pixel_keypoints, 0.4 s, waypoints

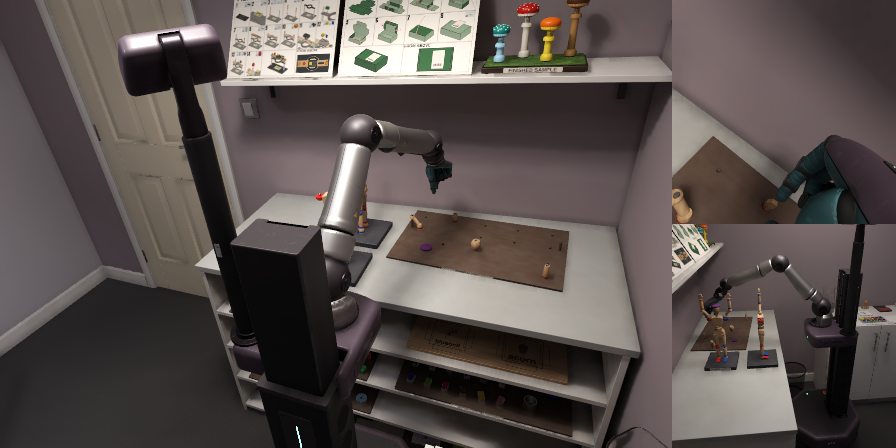R 344 -126 1517, 14 86 49, 41 -50 76, 9, tips 15 29 124, 15 64 126, 6 44 74, -10 40 66, -21 39 59. Base. Camera 859, -10 -86 -50

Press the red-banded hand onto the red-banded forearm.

R619430557616478554619471557t500499500i499501500m500500500r500500500l500500500 B500500500
